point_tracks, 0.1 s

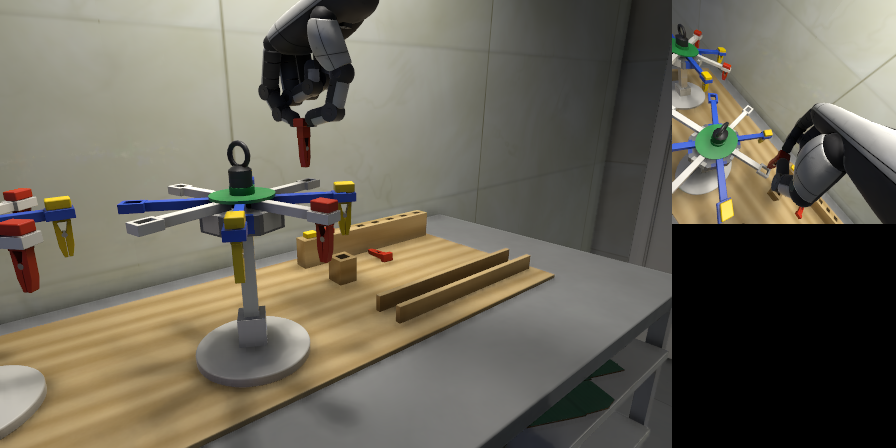R -43 -131 577, -1 95 30, -82 -18 54, 3, tips 24 49 154, 26 83 156, 9 64 89, -14 60 80, -31 59 73. Base. Camera 329, -2 -96 -29
0: (302.6, 32.5, 0.542)
1: (310.0, 128.0, 0.571)
2: (297.1, 127.1, 0.584)
3: (0.024, 0.049, 0.154)
4: (0.026, 0.083, 0.156)
5: (0.009, 0.064, 0.089)
6: (-0.014, 0.060, 0.080)
7: (-0.031, 0.059, 0.073)
base: (0.000, 0.000, 0.000)

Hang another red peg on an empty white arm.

0: (302.5, 36.1, 0.543)
1: (309.0, 131.2, 0.573)
2: (297.7, 130.3, 0.584)
3: (0.025, 0.057, 0.151)
4: (0.027, 0.077, 0.153)
6: (-0.015, 0.060, 0.079)
7: (-0.030, 0.059, 0.073)
